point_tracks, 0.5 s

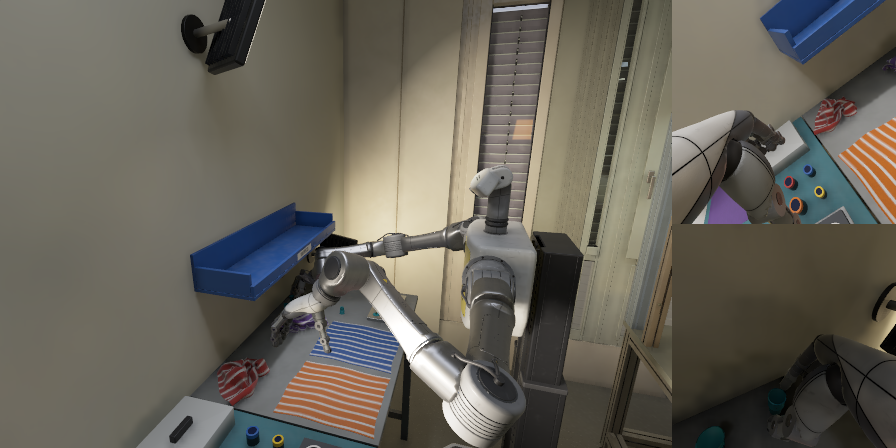R -199 339 1744, -45 88 14, -36 -32 87, 22, tips 14 24 134, 17 77 135, 7 48 80, -11 44 72. L -76 282 894, 1 96 28, 95 8 -31, 104, tips 9 10 133, 25 -112 135, 7 -113 135, -11 -113 131. Base. Camera 831, -1 -96 -28
0: (303.7, 273.4, 1.727)
1: (293.6, 297.8, 1.725)
2: (291.3, 293.4, 1.762)
3: (0.014, 0.024, 0.134)
4: (0.017, 0.077, 0.135)
5: (0.007, 0.048, 0.080)
6: (-0.011, 0.044, 0.072)
10: (301.6, 295.0, 0.861)
11: (327.7, 345.1, 0.875)
12: (280.3, 336.0, 0.914)
13: (0.009, 0.010, 0.133)
14: (0.025, -0.112, 0.135)
15: (0.007, -0.113, 0.135)
16: (-0.011, -0.113, 0.131)
base: (0.000, 0.000, 0.000)

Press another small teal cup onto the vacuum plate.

0: (303.1, 273.5, 1.726)
1: (292.7, 297.3, 1.729)
2: (291.0, 294.1, 1.755)
3: (0.016, 0.034, 0.134)
4: (0.016, 0.069, 0.135)
10: (301.7, 295.0, 0.861)
11: (327.8, 345.1, 0.875)
12: (280.3, 335.9, 0.914)
